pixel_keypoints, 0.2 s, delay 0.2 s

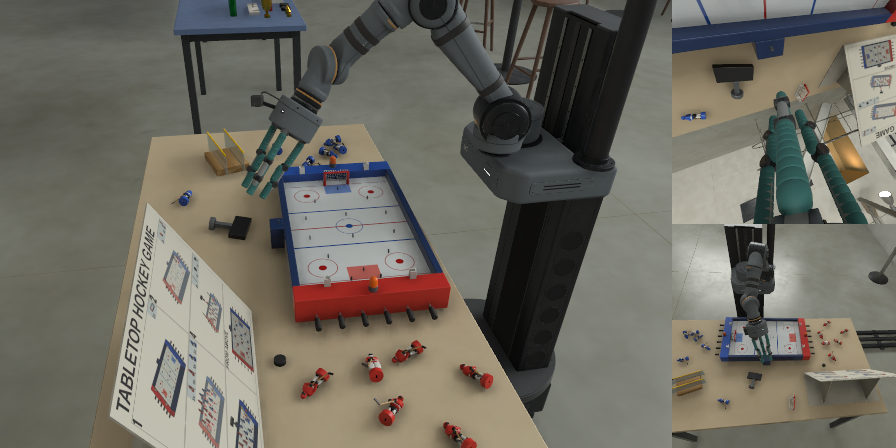R -173 -78 1181, -53 84 14, 71 53 -48, 36. Base. Camera 739, 1 -83 -55

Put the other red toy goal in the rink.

R437404468396459475406481464 B500500500
